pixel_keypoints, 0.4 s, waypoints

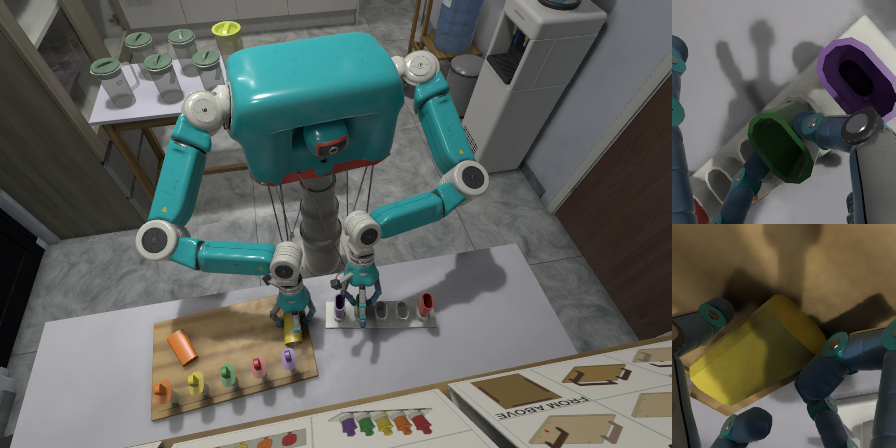R -102 256 947, 5 80 59, 99 -13 10, 53, tips 0 -47 124, 19 0 91, 0 19 123, -19 0 91. L 63 198 911, 2 87 49, -100 2 1, 21, tips 0 16 122, 75 0 122, 0 -18 123, -75 0 122. Base. Camera 1732, 0 -57 -82

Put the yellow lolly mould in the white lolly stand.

R455596500450645501471640499t500510500i500500500m500495500r500500500 L524557500519614500529614500t500489494i500500500m500517491r500500500 B500500500
